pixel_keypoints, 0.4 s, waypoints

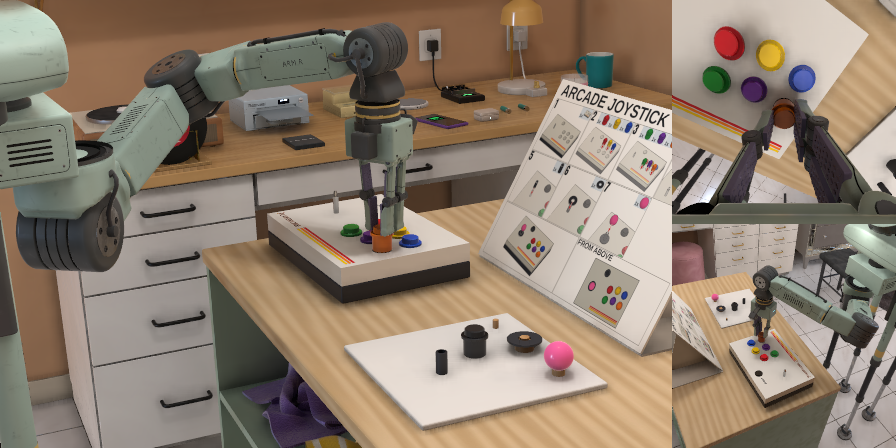R 66 -8 1624, 5 95 31, 80 15 -58, 23. Base. Camera 602, -5 -95 -31

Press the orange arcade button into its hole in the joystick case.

R543396505539513501551517509
